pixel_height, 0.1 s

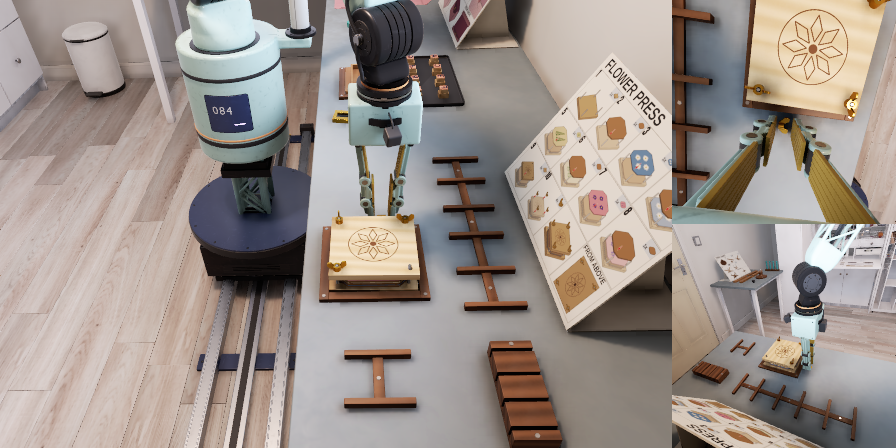R 60 640 783, -1 100 0, -100 -1 2, 26. Base. Camera 674, -3 65 76, 100 4 0

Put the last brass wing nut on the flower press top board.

R380209027500500500500 B500500500
